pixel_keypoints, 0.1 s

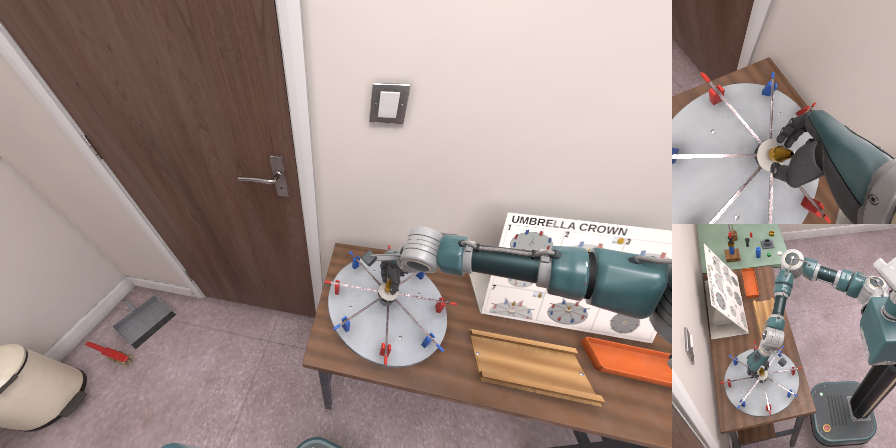R 152 167 626, 3 86 51, -8 -50 86, 31, tips 15 24 124, 24 70 125, 6 70 125, -10 39 64, -22 39 58. Base. Camera 639, 0 -74 -67

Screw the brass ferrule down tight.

R553537498558595509547581492t500500500i500501500m500500500r500500501l501500501 B500500500
